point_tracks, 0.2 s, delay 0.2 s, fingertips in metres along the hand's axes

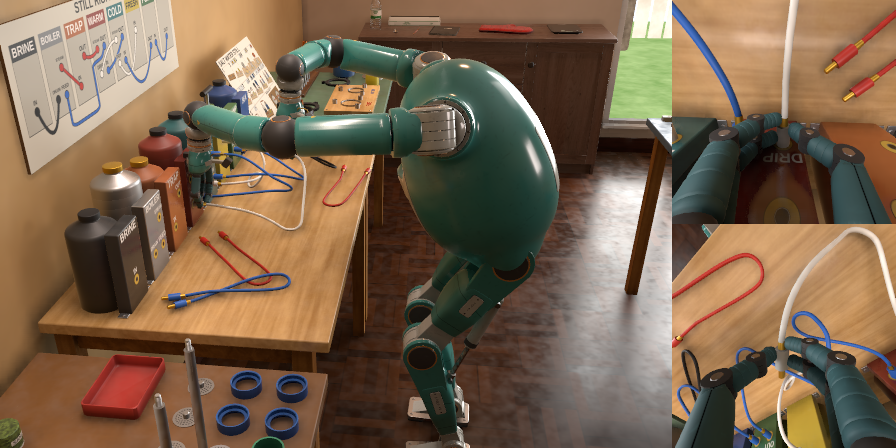R -124 -199 1883, -2 88 47, -68 34 -65, 7, tips 0 -15 145, 12 8 146, -12 10 146. L -354 -61 1793, -6 89 46, -15 45 -88, 7, tips 0 13 144, 12 -10 146, -12 -13 146. Base. Camera 821, -2 -89 -45
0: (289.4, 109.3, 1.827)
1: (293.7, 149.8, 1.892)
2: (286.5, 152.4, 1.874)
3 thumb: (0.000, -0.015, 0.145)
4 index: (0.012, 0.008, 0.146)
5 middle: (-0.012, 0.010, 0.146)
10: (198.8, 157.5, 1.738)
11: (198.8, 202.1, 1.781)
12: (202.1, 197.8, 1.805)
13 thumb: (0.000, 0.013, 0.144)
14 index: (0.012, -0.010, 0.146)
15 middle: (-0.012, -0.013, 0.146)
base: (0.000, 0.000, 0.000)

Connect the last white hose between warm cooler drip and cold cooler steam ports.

0: (289.2, 109.3, 1.827)
1: (292.6, 150.1, 1.890)
2: (287.4, 152.0, 1.877)
3 thumb: (0.000, 0.010, 0.132)
4 index: (0.012, -0.010, 0.137)
5 middle: (-0.012, -0.011, 0.137)
10: (198.3, 157.2, 1.737)
11: (196.6, 203.7, 1.770)
12: (202.7, 195.8, 1.814)
13 thumb: (0.000, 0.025, 0.145)
14 index: (0.012, -0.024, 0.147)
15 middle: (-0.012, -0.024, 0.146)
